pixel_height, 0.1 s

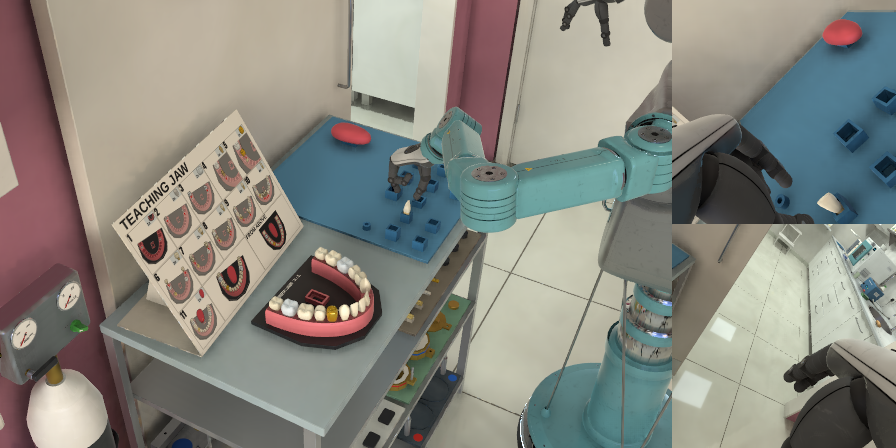R 608 861 1813, 0 100 0, -68 0 74, 96, tips 15 -12 123, 21 106 124, 4 106 125. L 160 1032 1401, 0 100 0, 86 0 -51, 17, tips 15 -24 124, 15 -70 125, 7 -43 74. Base. Camera 1133, 0 63 78, 100 -1 0

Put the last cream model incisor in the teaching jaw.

R585032272500500500500 L408194081500498500499t500500500i500500500m500500500 B500500500
